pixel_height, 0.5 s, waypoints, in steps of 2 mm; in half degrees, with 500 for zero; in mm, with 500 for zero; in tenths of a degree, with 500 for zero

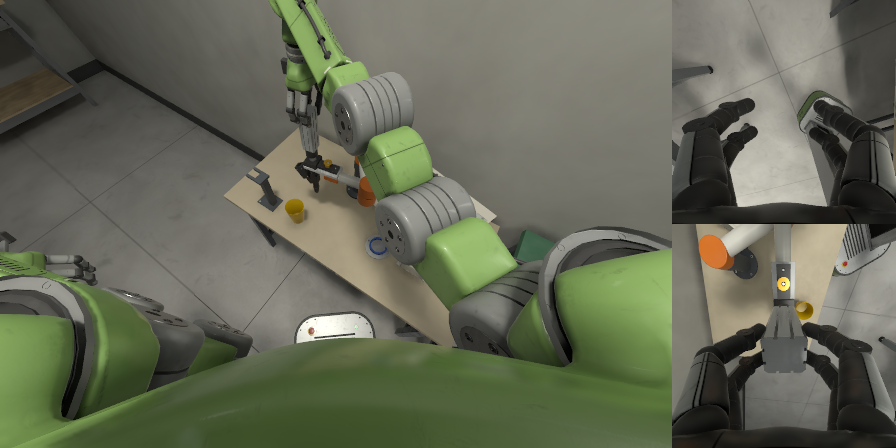R -80 430 568, 0 100 0, -41 0 -91, 38, tips 18 -27 146, 18 28 147, -18 28 147, -18 -27 146. L -631 542 114, 0 100 0, 85 0 52, 65, tips 18 40 146, 18 -40 146, -18 -40 146, -18 40 146. Base. Camera 1661, 0 89 45, 100 0 0

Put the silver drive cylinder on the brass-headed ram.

R307116613500500500485t500527489i501462483m501462483r501536484 L069283560500500500501t500500500i500500500m500499500r500501500 B500500500
